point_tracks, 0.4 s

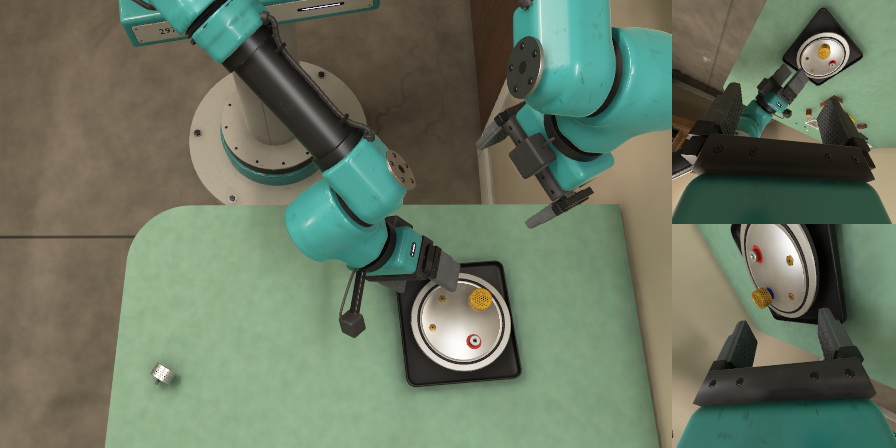R 119 71 869, 68 41 61, -70 9 71, 76. L 205 -54 721, -28 37 89, 48 85 -20, 94. Camera 1769, -1 -35 -94
0: (365.3, 240.6, 0.796)
1: (452.3, 274.0, 0.835)
2: (395.6, 276.3, 0.904)
10: (584.4, 120.7, 0.615)
11: (545.6, 218.0, 0.710)
12: (491.0, 133.1, 0.733)

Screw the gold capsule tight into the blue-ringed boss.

0: (343.6, 197.5, 0.748)
1: (442.8, 234.3, 0.781)
2: (373.2, 240.9, 0.862)
10: (584.2, 120.6, 0.615)
11: (545.6, 218.0, 0.710)
12: (490.9, 133.0, 0.733)
